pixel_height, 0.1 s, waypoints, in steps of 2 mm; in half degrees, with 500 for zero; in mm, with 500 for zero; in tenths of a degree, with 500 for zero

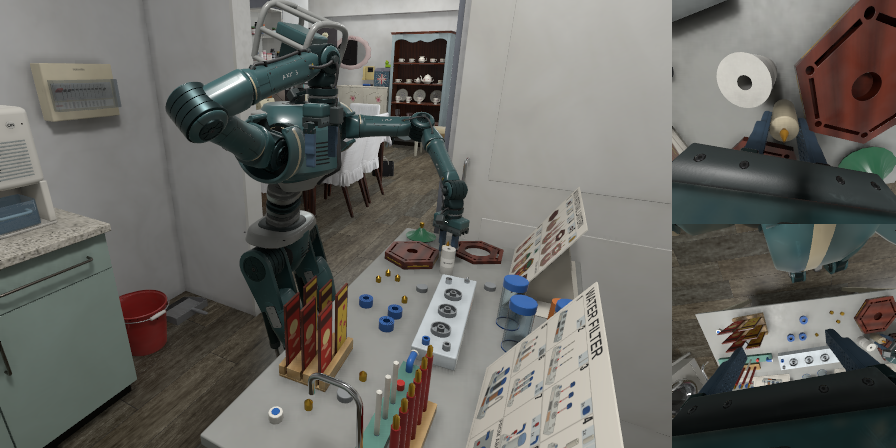R -30 193 911, -1 100 0, 38 0 93, 110. L 381 565 1198, 0 100 0, -59 0 81, 34. Base. Camera 1436, 0 37 93, 100 -1 0

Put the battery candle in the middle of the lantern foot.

R321156621 L444241451500501500466
